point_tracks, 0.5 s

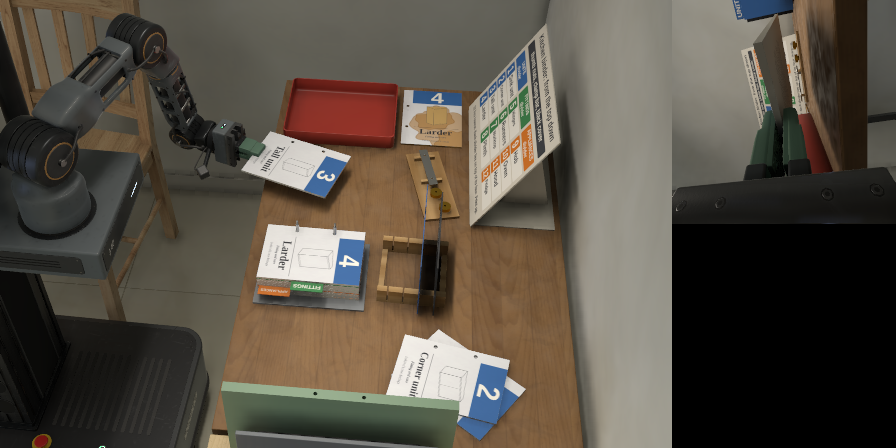R -183 -168 2108, 92 30 -27, -1 69 73, 4. Base. Camera 1464, 0 -69 -73
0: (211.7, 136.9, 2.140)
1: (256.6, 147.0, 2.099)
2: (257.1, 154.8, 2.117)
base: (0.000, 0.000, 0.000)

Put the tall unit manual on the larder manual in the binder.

0: (211.5, 147.5, 2.033)
1: (260.8, 155.6, 1.999)
2: (261.3, 162.4, 2.014)
